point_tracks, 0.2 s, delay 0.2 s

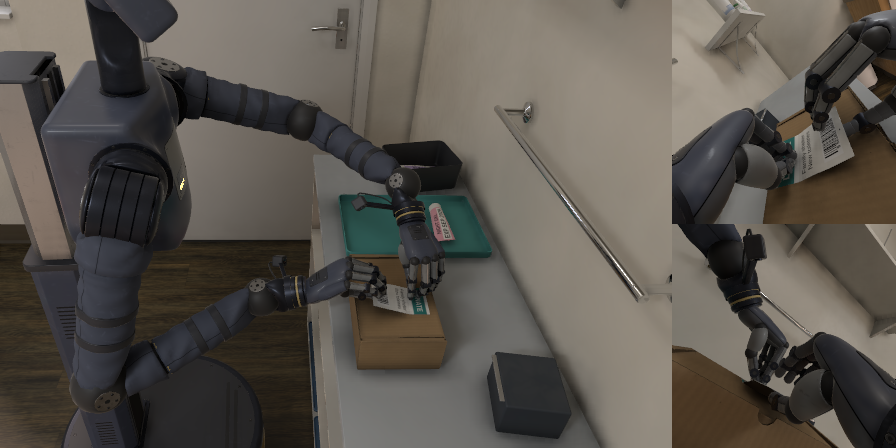R 78 124 1060, 88 35 33, 48 -73 -50, 19, tips 15 27 124, 21 61 125, 4 61 125, -13 62 121, -28 63 109. L 155 135 1081, 2 96 29, -24 -27 93, 0, tips 15 -43 122, 23 -50 126, 4 -48 125, -13 -47 122, -27 -49 109. Base. Camera 1611, 6 -80 -59
0: (320.3, 266.1, 1.021)
1: (369.6, 293.0, 1.069)
2: (380.0, 279.5, 1.050)
3: (0.015, 0.027, 0.124)
4: (0.021, 0.061, 0.125)
5: (0.004, 0.061, 0.125)
6: (-0.013, 0.062, 0.121)
7: (-0.028, 0.063, 0.109)
10: (413.8, 233.5, 1.047)
11: (410.8, 289.0, 1.090)
12: (414.6, 292.9, 1.071)
13: (0.015, -0.043, 0.122)
14: (0.023, -0.050, 0.126)
15: (0.004, -0.048, 0.125)
16: (-0.013, -0.047, 0.122)
17: (-0.027, -0.049, 0.109)
base: (0.000, 0.000, 0.000)

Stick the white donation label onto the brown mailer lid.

0: (312.1, 265.6, 1.018)
1: (361.7, 292.8, 1.067)
2: (372.1, 279.2, 1.047)
4: (0.021, 0.064, 0.125)
5: (0.004, 0.064, 0.126)
6: (-0.013, 0.066, 0.121)
7: (-0.028, 0.067, 0.109)
10: (413.4, 236.5, 1.050)
11: (410.3, 291.6, 1.094)
12: (414.0, 295.5, 1.075)
13: (0.015, -0.046, 0.121)
14: (0.021, -0.045, 0.124)
15: (0.004, -0.046, 0.124)
